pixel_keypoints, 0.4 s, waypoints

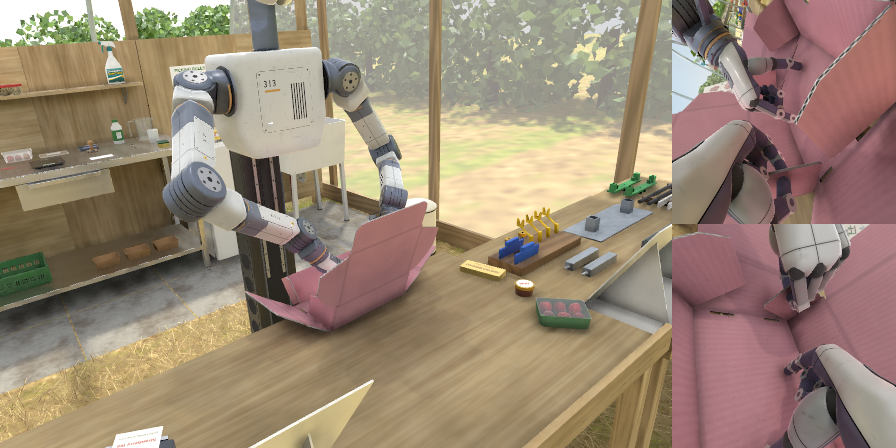R 24 199 1280, 8 93 36, 100 -5 -8, 64, tips 14 -9 123, 16 96 126, 6 43 74, -10 40 66, -22 39 60. L 153 133 1310, 38 91 -14, 77 -23 59, 0, tips 17 -36 105, 19 -51 107, 7 -46 62, -10 -43 56, -22 -42 51. Base. Camera 669, -7 -93 -36

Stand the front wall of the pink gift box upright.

R501506488487570487520566490t501497501i499509498m500500500l501500500 L533521520557573503552576504t502492496i502508495m500500501r500500500l500500500 B500500500
